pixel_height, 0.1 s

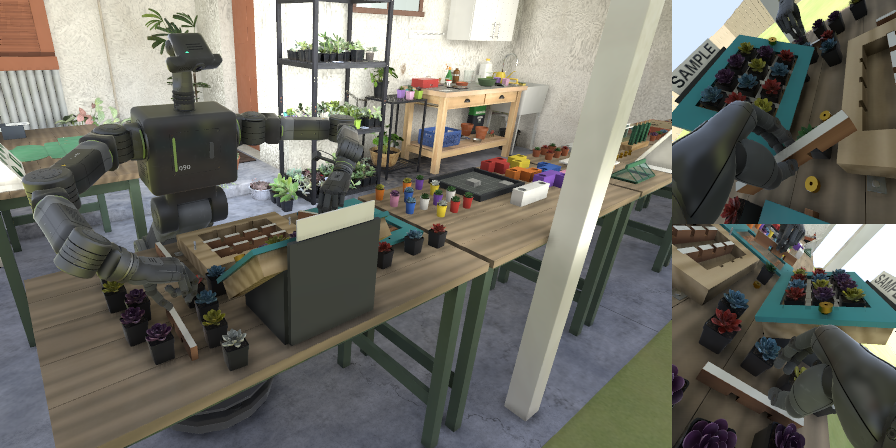R -320 534 766, 19 97 15, 78 -24 58, 24, tips 15 27 124, 24 66 125, 7 67 125, -10 40 66, -21 39 59. L -12 506 1167, -8 97 -23, 34 24 91, 9, tips 15 -33 124, 24 -57 125, 6 -57 125, -11 -42 56, -22 -42 51. Base. Camera 627, 1 41 91, 100 -3 0

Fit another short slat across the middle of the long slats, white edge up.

R176301090500503500499t500500500i500500500m500499500r500500499l501500499 L306213121500516500491t502481493i498508496m499509496r500500500l501501501 B500500500
